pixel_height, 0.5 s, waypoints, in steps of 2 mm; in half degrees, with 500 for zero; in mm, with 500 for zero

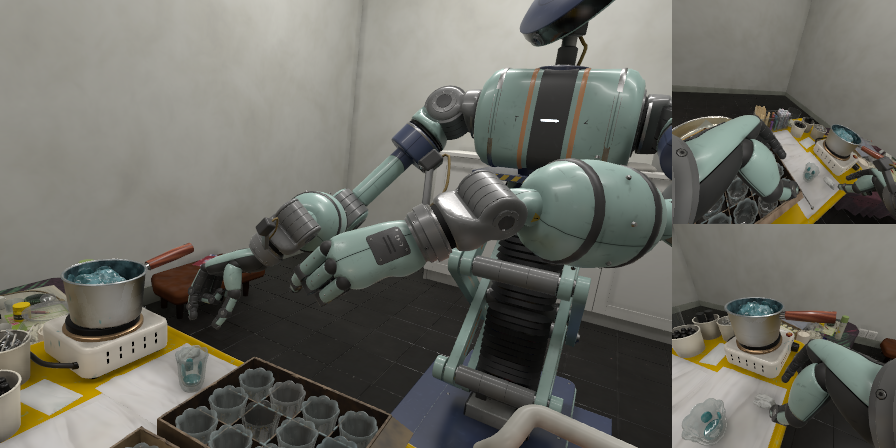R -193 331 666, -22 88 -43, -88 0 47, 22, tips 15 21 124, 15 73 125, 6 44 74, -10 40 66. L -10 188 495, -49 67 55, 75 0 67, 23, tips 15 -20 124, 15 -73 125, 6 -44 74, -10 -40 66. Camera 896, 2 22 97, 100 -8 0

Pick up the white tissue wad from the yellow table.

R200332269500500500501t500500500i500500500m500500499r500500500 L314280354500500500501t500500500i500500500m500500500r500501499
